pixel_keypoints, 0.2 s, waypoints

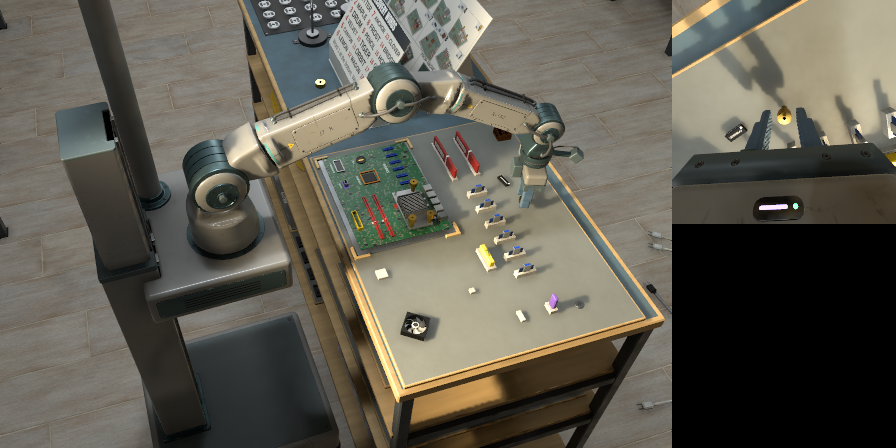R 440 -64 1667, 1 66 75, -4 75 -66, 31. Base. Camera 1257, -1 -66 -75

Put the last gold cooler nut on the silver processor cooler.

R697387485685436482687451489 B500500500
